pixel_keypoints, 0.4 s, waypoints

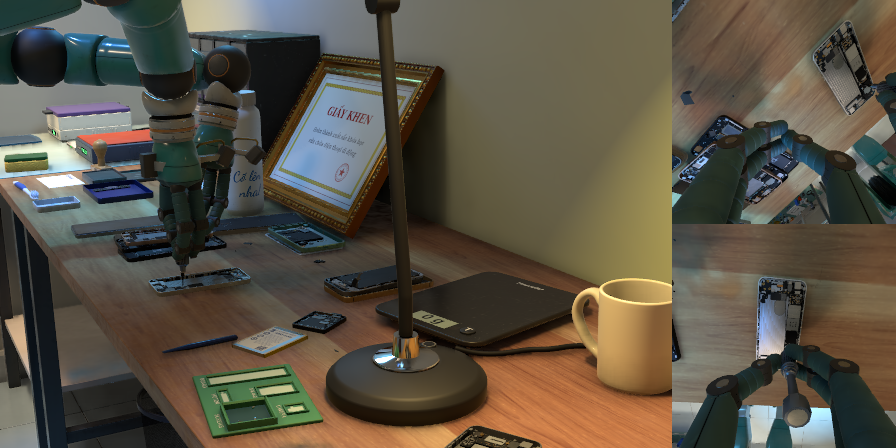R -208 31 1248, 3 97 25, 54 19 -82, 4, tips 0 -10 145, 12 9 146, -12 13 145. L -206 0 1389, -18 98 1, -34 -5 -94, 0, tips 0 6 145, 12 -4 146, -12 -3 146. Base. Camera 391, -2 -97 -25

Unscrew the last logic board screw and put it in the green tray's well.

R339403501343531499350536502t500517492i500493498m500482492 L376381500360498500366500500t500498499i500502499m500502500 B501500500
